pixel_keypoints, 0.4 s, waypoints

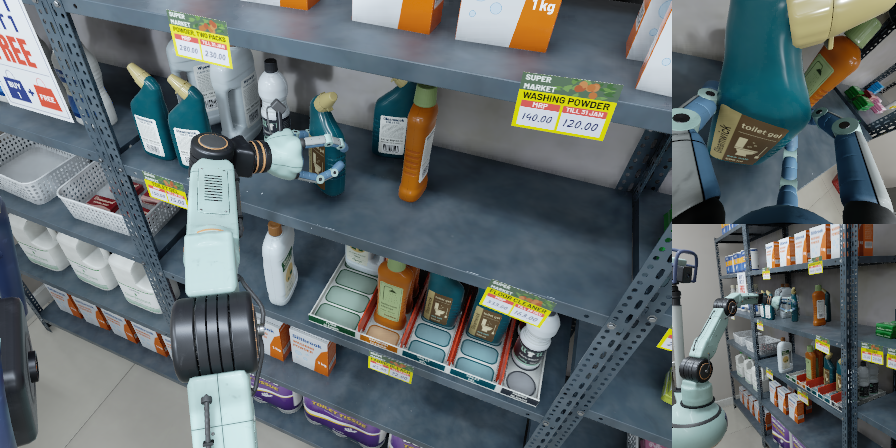R -5 -146 968, 84 -14 53, 50 59 -63, 73, tips 0 -78 145, 18 20 148, -18 22 148. Base. Camera 1071, 0 -72 -69

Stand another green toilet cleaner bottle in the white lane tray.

R467490365507453382535486391t500534505i491476492m510475492 B500500500
